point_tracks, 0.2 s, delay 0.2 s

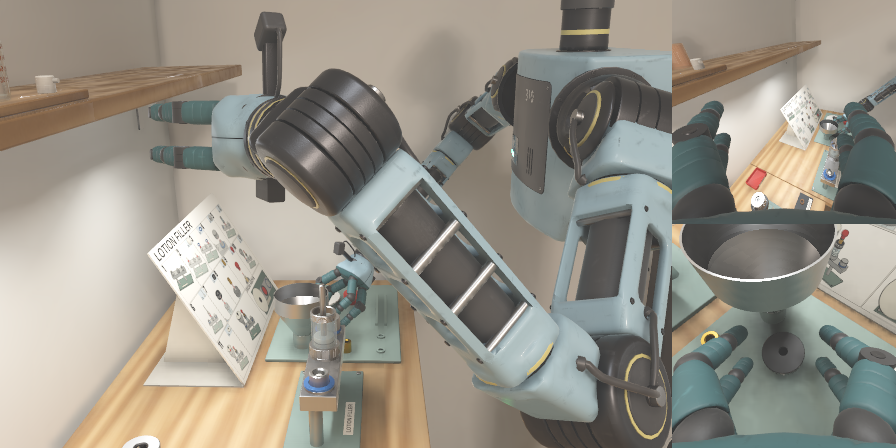R -16 184 1290, -59 78 -22, -59 -23 77, 68, tips 19 -42 131, 19 42 131, -19 42 131, -19 -42 131. L -96 -84 565, -42 -16 89, 91 -6 41, 112, tips 19 66 131, 19 -66 131, -19 -66 131, -19 66 131. Base. Camera 619, -3 -95 -30
0: (360.1, 264.5, 1.317)
1: (339.9, 316.1, 1.256)
2: (315.8, 302.2, 1.324)
3: (0.019, -0.042, 0.131)
4: (0.019, 0.042, 0.131)
5: (-0.019, 0.042, 0.131)
6: (-0.019, -0.042, 0.131)
10: (274.2, 137.0, 0.457)
11: (298.0, 132.7, 0.592)
12: (159.8, 132.8, 0.537)
13: (0.019, 0.066, 0.131)
14: (0.019, -0.066, 0.131)
15: (-0.019, -0.066, 0.131)
16: (-0.019, 0.066, 0.131)
base: (0.000, 0.000, 0.000)

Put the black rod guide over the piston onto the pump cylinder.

0: (353.7, 274.2, 1.311)
1: (333.1, 326.6, 1.251)
2: (309.3, 312.0, 1.318)
3: (0.019, -0.043, 0.131)
10: (274.3, 137.1, 0.457)
11: (298.1, 132.8, 0.592)
12: (159.9, 132.7, 0.537)
